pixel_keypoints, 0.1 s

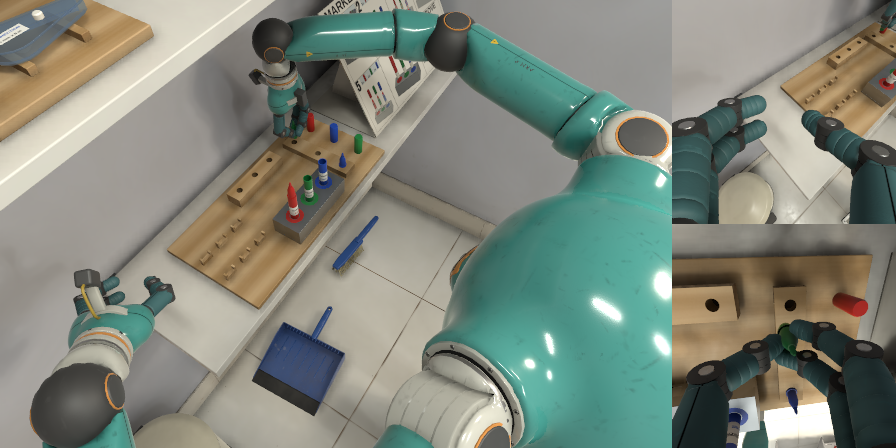R -90 -201 1002, 7 46 89, 52 -78 36, 0, tips 0 -8 144, 12 13 147, -12 -1 142. L -276 87 638, -20 -32 93, 97 -20 14, 29, tips 0 24 145, 12 -23 146, -12 -22 146. Base. Camera 790, -2 -57 -82

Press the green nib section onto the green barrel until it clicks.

R453301450460369455464358456t500516492i500478490m500494497 L275665500317588500276601499t500500500i500499500m500500500
